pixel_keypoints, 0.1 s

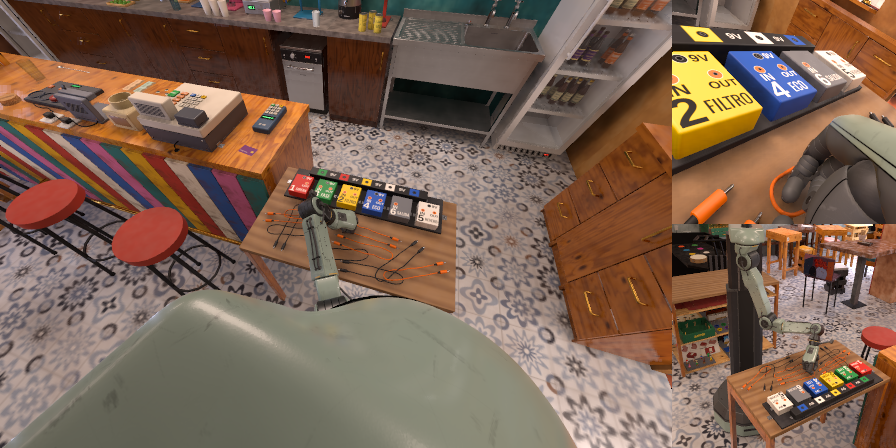R 30 14 970, -3 41 91, 99 -11 8, 5, tips 22 39 129, 24 74 131, 8 52 89, -13 48 80. Base. Head 38 57. Camera 817, 0 -55 -84

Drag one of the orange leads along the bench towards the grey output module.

R508486502502505502510503503t500500500i500500500m500500500r500500500 B500500500 E499500
